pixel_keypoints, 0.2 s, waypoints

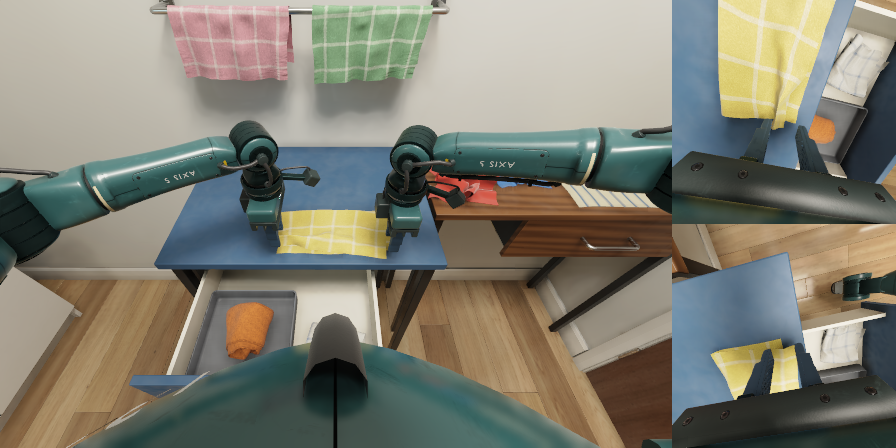R 116 31 572, -1 66 75, 0 75 -66, 30. L -125 19 582, 1 66 75, 0 75 -66, 34. Base. Head 0 48. Camera 666, 0 -67 -74

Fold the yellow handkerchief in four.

R574447481561500485564528484 L426440482435522484439492485 E500500
